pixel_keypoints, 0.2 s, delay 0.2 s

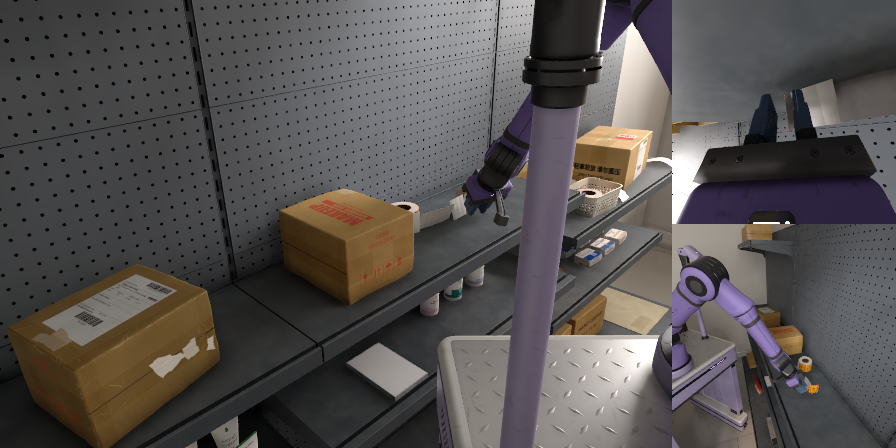R 347 -45 1235, -12 52 84, -95 18 -24, 22. Camera 517, -6 -91 -41

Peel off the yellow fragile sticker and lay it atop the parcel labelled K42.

R656426503644468502631472503
